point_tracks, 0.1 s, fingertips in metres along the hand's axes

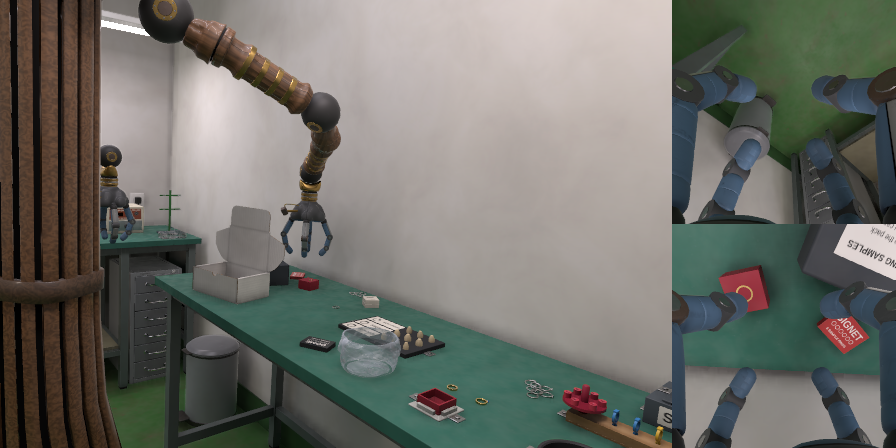R -109 94 1786, -7 99 12, 3 -11 99, 93, tips 0 -56 179, 56 0 179, 0 56 179, -56 0 179. L -806 45 1750, -7 99 13, -77 3 -64, 75, tips 0 47 179, 46 0 179, 0 -47 179, -47 0 179. Base. Camera 1270, 6 -99 -12
0: (307.0, 216.2, 1.772)
1: (303.4, 251.7, 1.730)
2: (306.3, 246.6, 1.842)
3 thumb: (0.000, -0.056, 0.179)
4 index: (0.056, 0.000, 0.179)
5 middle: (0.000, 0.056, 0.179)
6 ring: (-0.056, 0.000, 0.179)
10: (107.9, 201.9, 1.735)
11: (93.2, 236.2, 1.720)
12: (121.6, 234.9, 1.781)
13 thumb: (0.000, 0.047, 0.179)
14 index: (0.046, 0.000, 0.179)
15 middle: (0.000, -0.047, 0.179)
16 ring: (-0.047, 0.000, 0.179)
base: (0.000, 0.000, 0.000)

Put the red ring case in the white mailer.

0: (303.0, 216.9, 1.827)
1: (299.2, 251.4, 1.786)
2: (302.8, 246.2, 1.898)
10: (107.9, 201.9, 1.735)
11: (93.3, 236.2, 1.720)
12: (121.6, 234.9, 1.781)
